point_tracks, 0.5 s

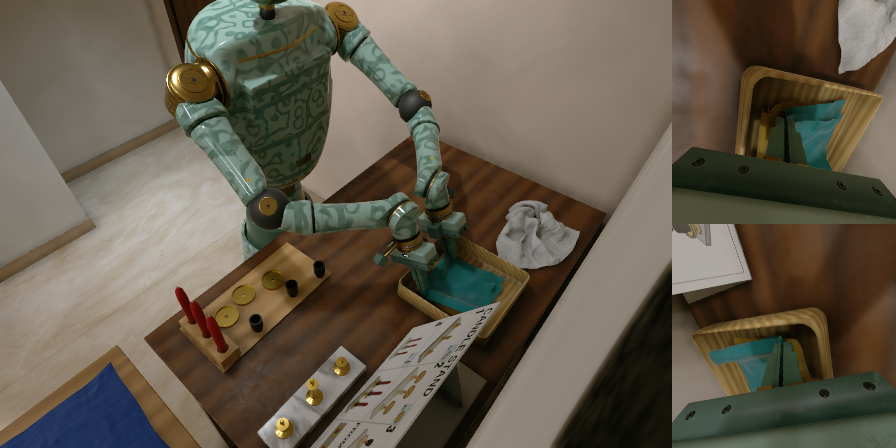R 214 148 1038, 34 83 45, -65 -14 75, 2. L 302 77 1103, 35 82 45, 66 12 -74, 2. Base. Camera 897, -2 -69 -72
0: (409.0, 243.9, 0.984)
1: (425.2, 284.2, 1.030)
2: (418.2, 282.0, 1.046)
10: (439.3, 214.1, 1.050)
11: (453.8, 253.0, 1.095)
12: (446.4, 251.5, 1.112)
base: (0.000, 0.000, 0.000)

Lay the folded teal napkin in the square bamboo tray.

0: (404.3, 242.7, 0.996)
1: (425.7, 283.6, 1.029)
2: (415.1, 281.2, 1.055)
10: (434.5, 213.3, 1.060)
11: (454.1, 252.4, 1.093)
12: (443.4, 251.0, 1.119)
